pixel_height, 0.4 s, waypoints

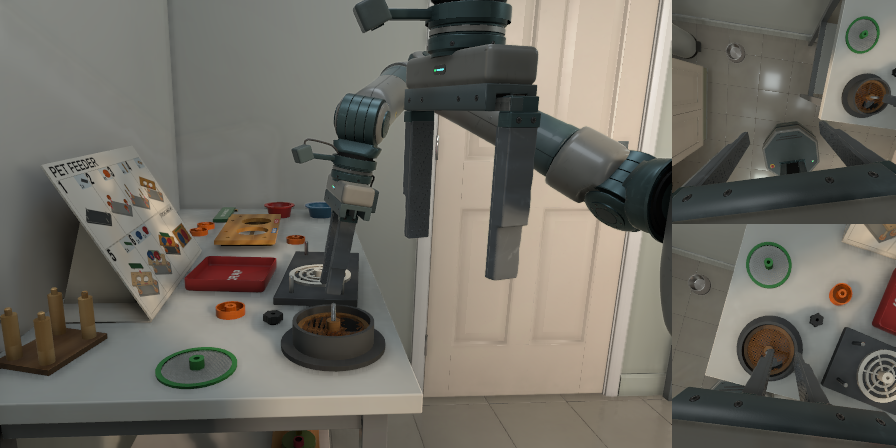R -5 270 761, -17 98 -3, -19 -1 98, 37. L 110 118 445, 0 100 0, -34 0 94, 128. Camera 366, 0 22 97, 100 -1 0

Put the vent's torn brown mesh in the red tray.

R332288096498500502500 L453241248500500500500
